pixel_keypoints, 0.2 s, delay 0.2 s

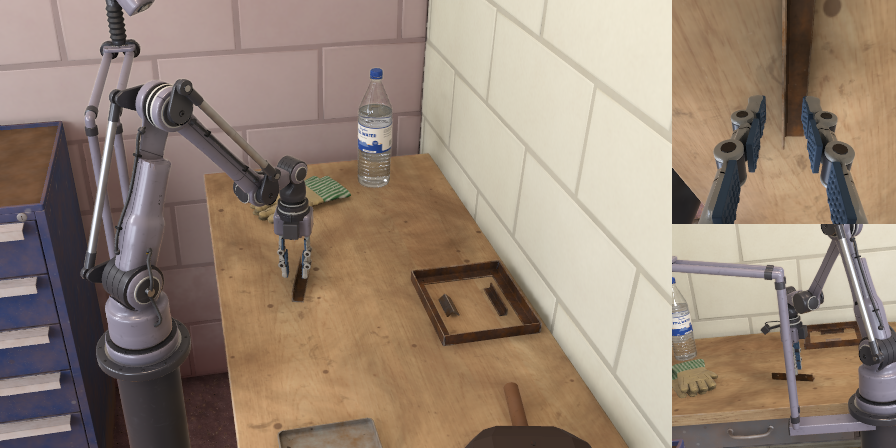R -88 95 1701, 0 86 52, 100 5 -8, 30. Camera 1020, 0 -85 -52

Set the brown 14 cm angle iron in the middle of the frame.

R458501515
